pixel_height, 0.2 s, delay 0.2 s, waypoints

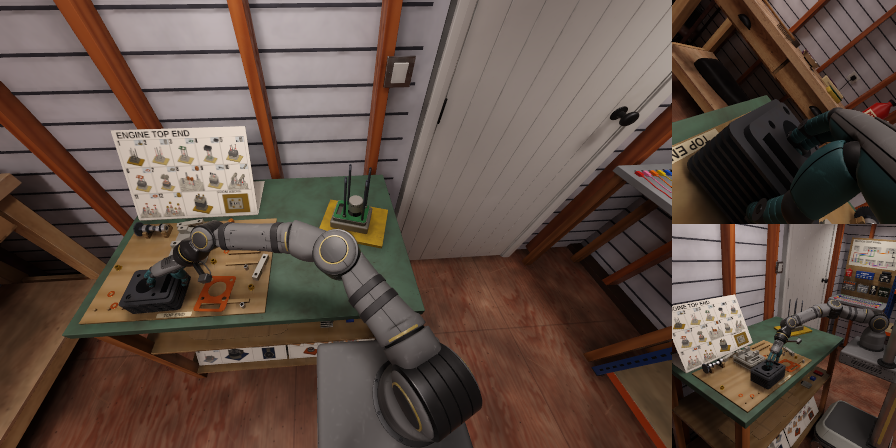R -444 597 300, -30 95 -5, -92 -30 -25, 51, tips 13 8 105, 17 71 105, 4 71 105. Base. Camera 656, 0 76 65, 100 0 0

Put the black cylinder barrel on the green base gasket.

R165279078500502501485t502532493i500480498m500487498 B500500500
